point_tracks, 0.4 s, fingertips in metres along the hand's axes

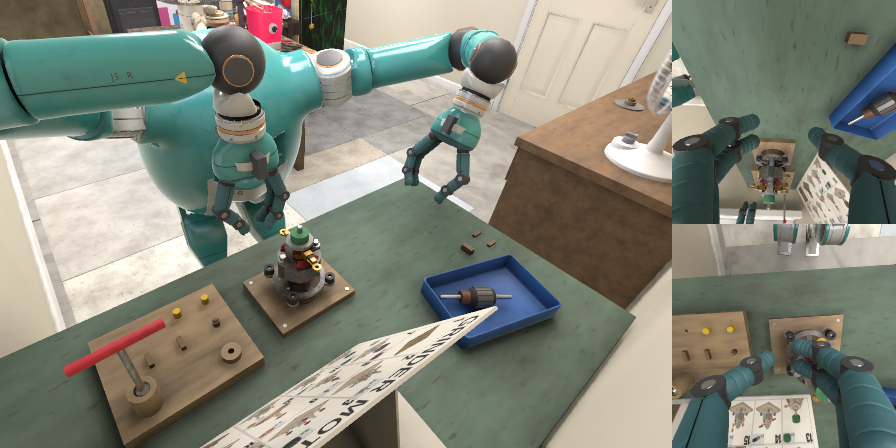R -125 -5 575, -4 76 65, 78 -38 49, 17, tips 0 -18 145, 12 17 147, -12 17 147. L 171 -71 711, -38 85 37, 64 53 -56, 49, tips 0 34 146, 12 -33 147, -12 -33 147. Base. Camera 526, 7 -76 -65
0: (244.0, 150.4, 0.497)
1: (242.1, 224.6, 0.566)
2: (263.9, 215.4, 0.584)
3 thumb: (0.000, -0.018, 0.145)
4 index: (0.012, 0.017, 0.147)
5 middle: (-0.012, 0.017, 0.147)
10: (457.7, 125.5, 0.668)
11: (440.3, 194.3, 0.692)
12: (412.0, 177.0, 0.731)
13 thumb: (0.000, 0.034, 0.146)
14 index: (0.012, -0.033, 0.147)
15 middle: (-0.012, -0.033, 0.147)
base: (0.000, 0.000, 0.000)

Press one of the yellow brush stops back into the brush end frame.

0: (188.9, 207.7, 0.490)
1: (195.0, 275.2, 0.560)
2: (218.5, 264.0, 0.578)
3 thumb: (0.000, -0.018, 0.146)
5 middle: (-0.012, 0.016, 0.147)
10: (457.7, 125.6, 0.668)
11: (440.5, 194.5, 0.692)
12: (411.9, 177.0, 0.731)
